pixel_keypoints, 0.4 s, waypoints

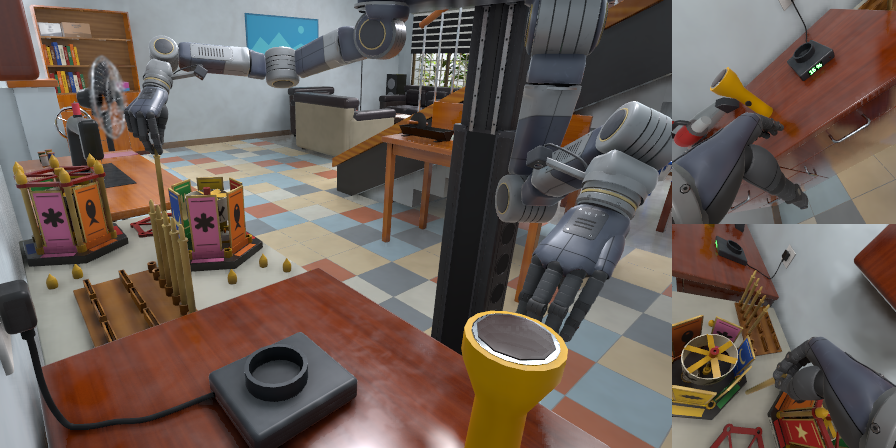R -419 -178 954, -2 94 33, -10 33 -94, 0, tips 15 43 125, 24 52 125, 6 51 125, -10 41 61, -21 41 55. L 263 110 508, -1 93 37, 78 -23 59, 96, tips 15 12 123, 21 -106 124, 4 -106 125, -13 -107 122, -28 -104 102. Base. Camera 1181, 1 -93 -37

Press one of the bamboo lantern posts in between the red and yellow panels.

R349314575356387574351389569t500503498i499497499m500498498r500501499l500500499 L729497500 B500500500
